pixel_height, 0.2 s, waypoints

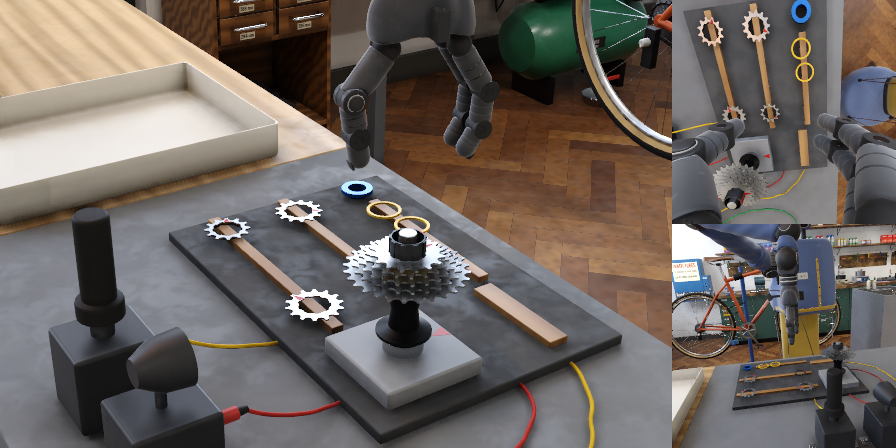R 87 459 1044, 0 100 -1, 92 0 38, 95, tips 0 -64 177, 15 54 178, -15 52 178. Camera 630, 0 47 88, 100 -1 0

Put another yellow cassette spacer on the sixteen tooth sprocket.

R412174093500482500467t500515500i500480482m500481482
